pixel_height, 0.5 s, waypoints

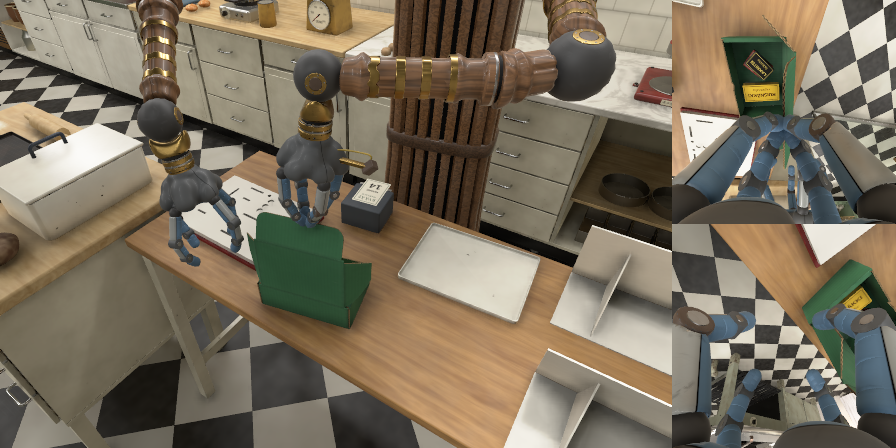R -292 673 743, 20 96 -19, 87 -27 -42, 102, tips 0 -61 179, 61 0 179, 0 61 179, -61 0 179. L -72 574 704, -12 99 -7, 40 -1 -92, 0, tips 0 9 179, 9 -1 180, -2 -10 180, -11 -1 179. Base. Camera 863, -2 65 76, 100 3 0

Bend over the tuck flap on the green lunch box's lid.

R212242189500500500501t500500500i500500500m500500500r500500500 L312218269492500503500t500493497i488500494m502512494r511501495 B500500500
